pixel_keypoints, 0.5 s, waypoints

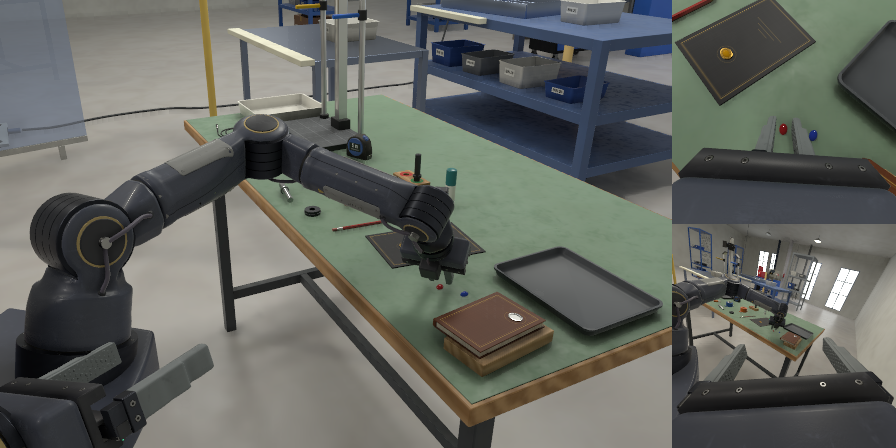R -155 112 509, 54 -30 79, 80 -10 -59, 110. L 194 95 1146, 24 50 83, 91 17 -37, 22. Camera 610, 0 -90 -44

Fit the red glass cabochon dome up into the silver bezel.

R173829501266699501364704501 L595538506612584506593578504
